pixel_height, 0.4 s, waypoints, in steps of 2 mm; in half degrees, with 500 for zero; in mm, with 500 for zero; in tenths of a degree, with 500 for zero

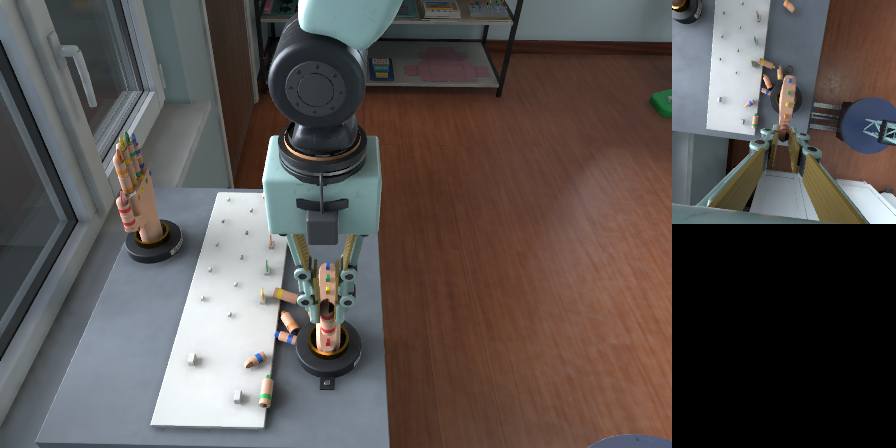R -9 558 455, 1 100 1, 100 -1 -1, 18. Base. Camera 1544, 0 67 74, 100 -1 0

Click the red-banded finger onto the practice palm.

R326311483500500501482 B500500500
